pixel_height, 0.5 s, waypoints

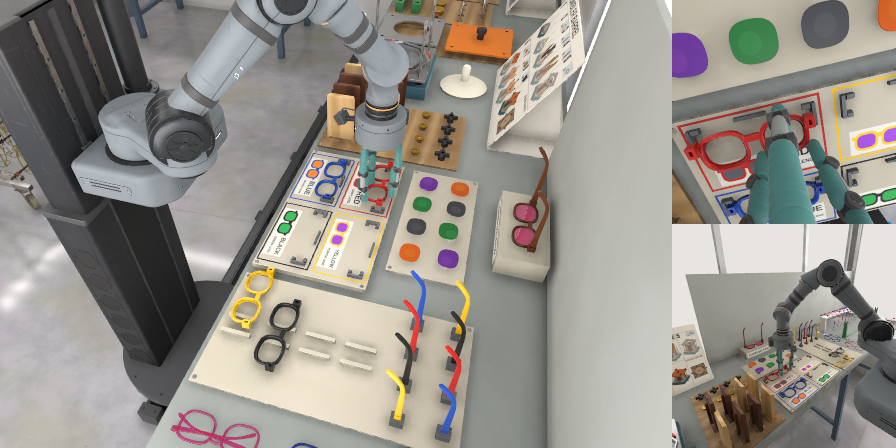R 90 730 823, 1 100 0, 23 -1 -97, 55. Camera 768, 0 72 70, 100 0 0

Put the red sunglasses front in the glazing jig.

R374192026500503500496
